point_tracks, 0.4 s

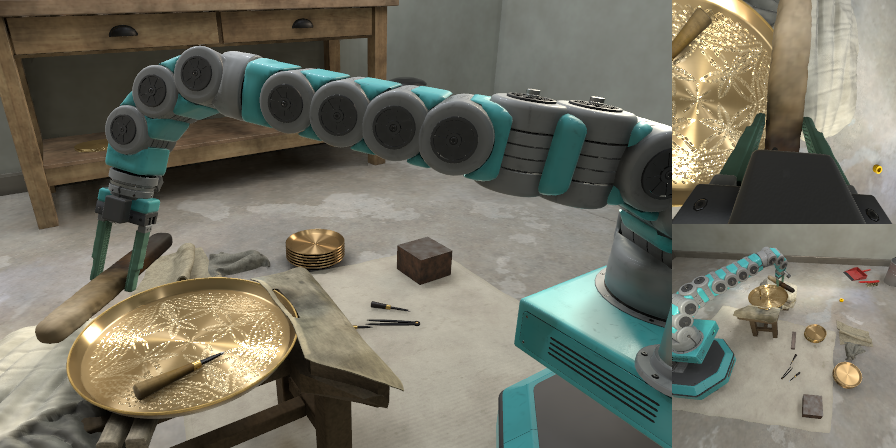R -349 85 777, -25 96 15, -96 -27 9, 48. Camera 757, -3 -92 -40
0: (127.6, 203.9, 0.759)
1: (132.9, 283.3, 0.774)
2: (93.4, 271.4, 0.780)

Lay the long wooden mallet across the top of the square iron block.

0: (144.5, 197.5, 0.776)
1: (146.4, 274.4, 0.793)
2: (113.2, 264.1, 0.798)
